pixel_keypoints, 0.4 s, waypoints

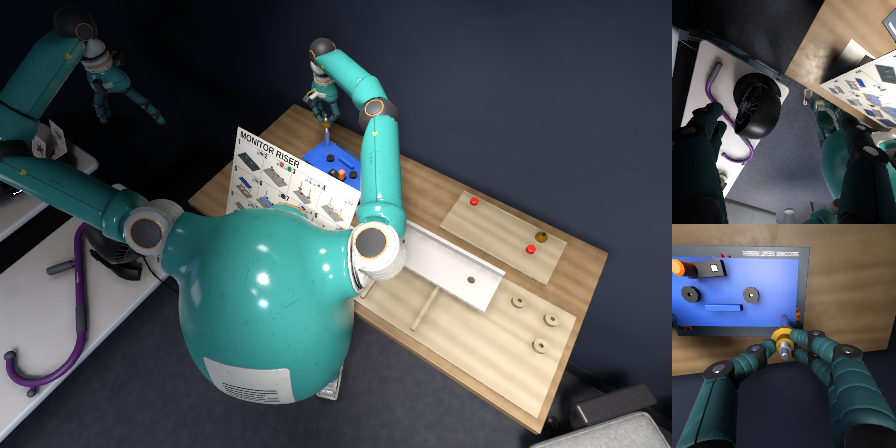R -31 -342 1246, 2 54 84, -76 -54 37, 14, tips 0 -16 146, 12 14 146, -12 16 147. L -515 -270 971, 3 54 84, 99 10 -11, 126, tips 0 75 145, 12 -74 147, -12 -74 147. Base. Camera 1876, -3 -54 -84

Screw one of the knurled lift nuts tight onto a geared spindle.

R488296502495347500485338503t500497499i500511502m500499498 L271278500
